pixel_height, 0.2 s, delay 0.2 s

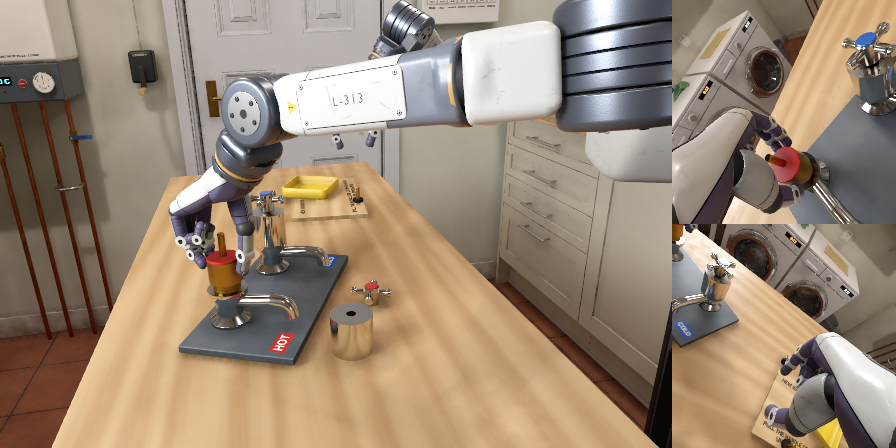R 27 196 962, 0 100 0, -99 0 -13, 25, tips 15 19 124, 15 75 126, 7 44 74, -10 40 66, -21 40 59. L -153 269 605, 0 100 0, 85 0 -52, 45, tips 14 -17 124, 24 -77 125, 7 -77 126, -10 -41 66, -22 -39 60. Base. Camera 368, -1 35 94, 100 4 0

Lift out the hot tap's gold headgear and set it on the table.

R354140172t500500500i500500500m500500500r500500500l500500499 L222258099500582500499t500500500i500501500m500500500r500500500l500500500 B500500500
